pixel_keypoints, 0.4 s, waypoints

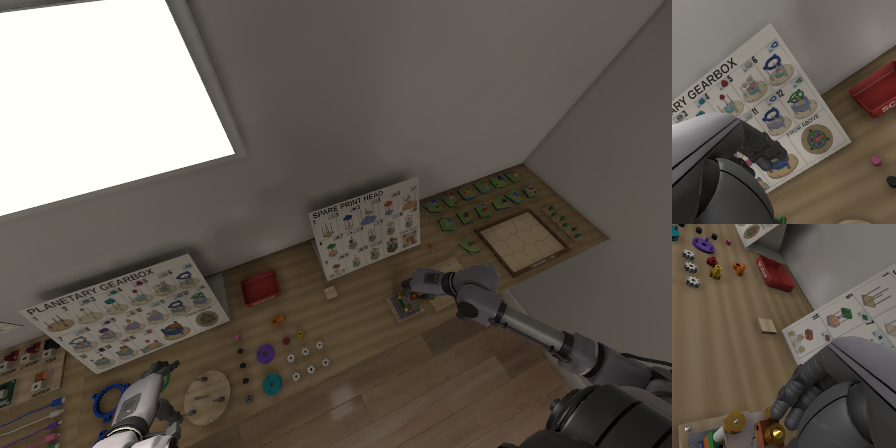R 255 229 777, 0 53 85, -93 -32 20, 21, tips 15 29 124, 22 65 125, 5 65 125, -11 40 66, -27 38 60. L -380 394 568, 0 53 85, 47 75 -47, 96, tips 15 12 123, 26 -105 124, 5 -106 125, -16 -106 122, -40 -102 103. Base. Head -28 58. Camera 910, 0 -53 -85

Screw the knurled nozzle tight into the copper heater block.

R589587501584609501571602501t500499500i500500500m500501500r500499499l500500500 B500500500 E502500
